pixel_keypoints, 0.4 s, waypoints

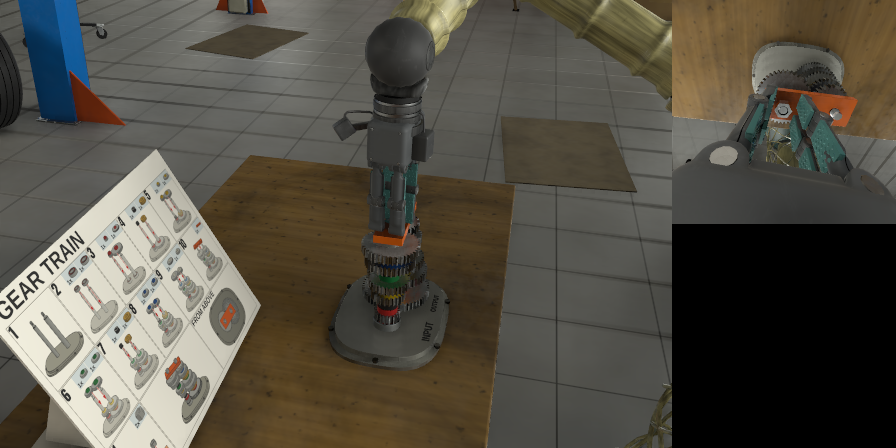R 80 -14 1030, -1 88 47, 41 -43 80, 29. Base. Camera 688, 1 -88 -48

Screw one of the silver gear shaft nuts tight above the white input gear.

R559366501552496499558473502 B500500500
